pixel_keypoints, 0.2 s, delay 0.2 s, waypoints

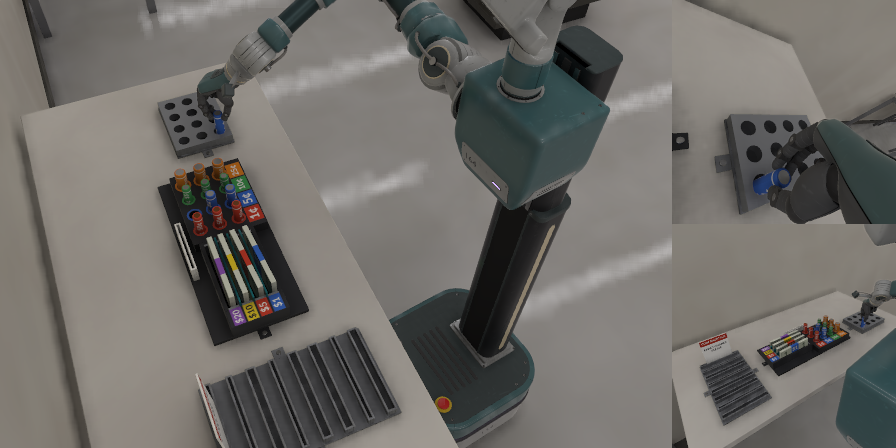R -281 -261 1590, -2 61 79, -95 -26 18, 15, tips 15 31 124, 24 62 125, 6 62 125, -10 40 65, -21 39 59. Base. Camera 1179, 1 -61 -79

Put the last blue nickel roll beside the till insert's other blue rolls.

R374268492386330493377327492t500511498i499495499m500497499r500500496l501501497 B500500500
